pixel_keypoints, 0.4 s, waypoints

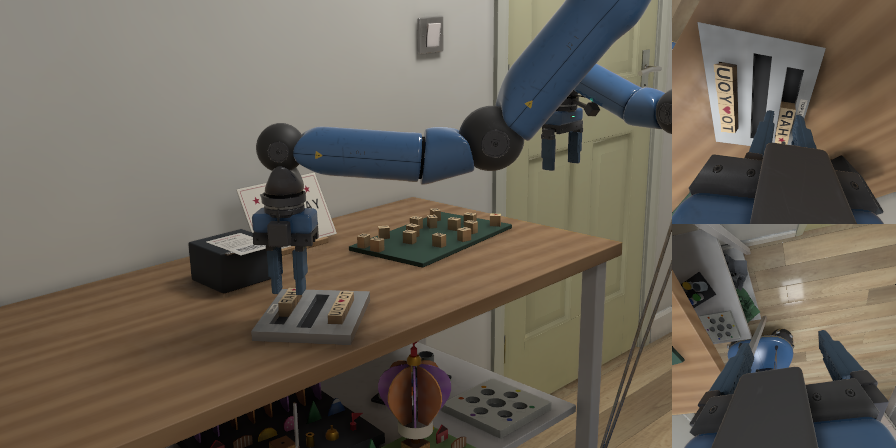R 532 -148 1942, 4 96 27, 75 -21 63, 94. L -76 98 1322, 4 96 27, -98 -2 21, 28. Base. Camera 505, -4 -96 -27

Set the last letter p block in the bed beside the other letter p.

R724330500 L504434580494533580520536577 B500500500
